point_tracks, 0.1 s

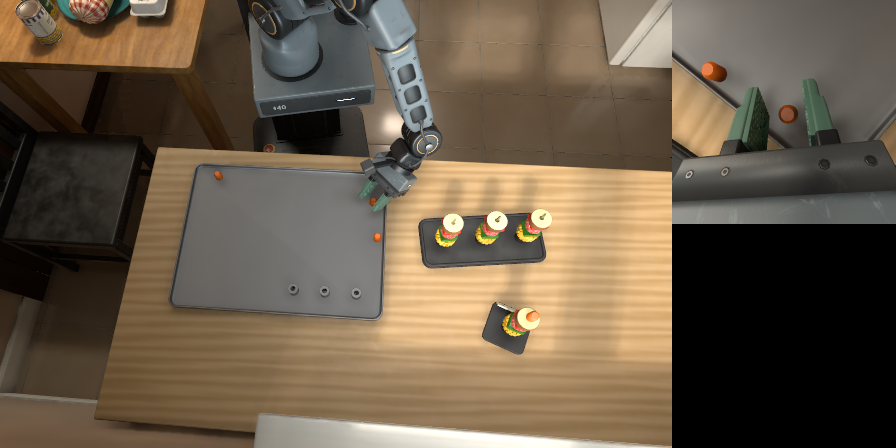R 85 -58 1071, -51 69 51, -65 -70 29, 34. Camera 1865, -4 -35 -94
0: (401.7, 158.6, 1.009)
1: (379.4, 206.0, 1.063)
2: (363.7, 190.1, 1.079)

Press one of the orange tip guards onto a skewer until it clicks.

0: (401.3, 160.4, 1.017)
1: (379.4, 207.4, 1.071)
2: (363.7, 191.6, 1.087)
